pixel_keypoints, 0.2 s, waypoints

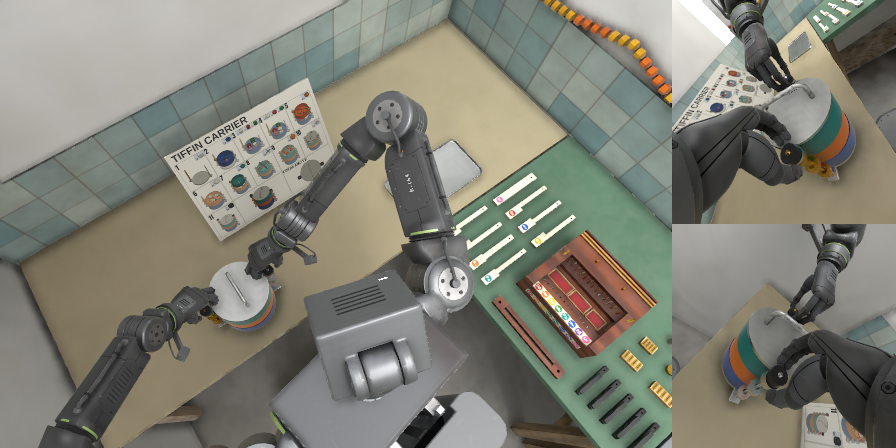R -167 110 1099, -3 38 92, -90 40 -19, 36, tips 12 15 104, 20 64 105, 6 64 106, -8 34 55, -18 33 50. L -306 201 1062, 2 34 94, -55 79 -28, 36, tips 13 -15 104, 20 -63 105, 5 -63 105, -8 -34 55, -18 -33 50. Base. Camera 2026, 0 -37 -93

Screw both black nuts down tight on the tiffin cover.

R425542500441560499421572501t500505500i500495500m500495500r500500500l501500499 L353612499363639500376613499t500495500i500504500m500505500l500500500
